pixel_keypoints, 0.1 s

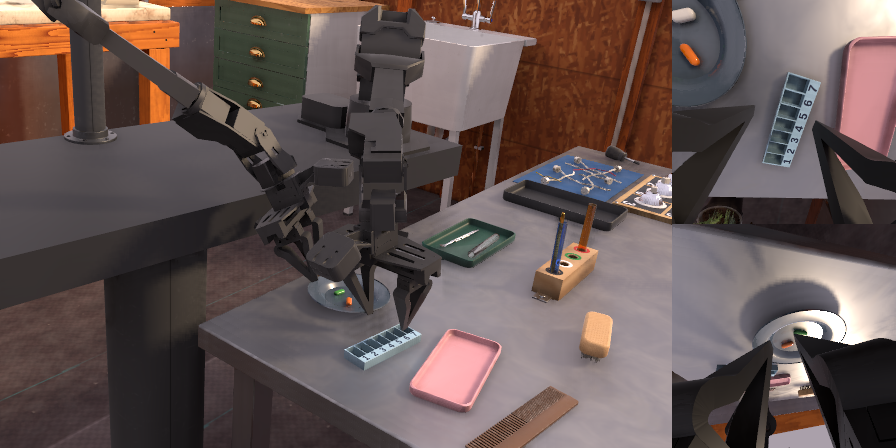R -29 65 996, 42 88 22, 25 -35 90, 22. L 63 117 903, 4 91 42, 72 26 -64, 56. Camera 489, 9 -92 -38

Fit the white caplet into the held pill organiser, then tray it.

R442455500475577498483557502 L544513492565661481517629486
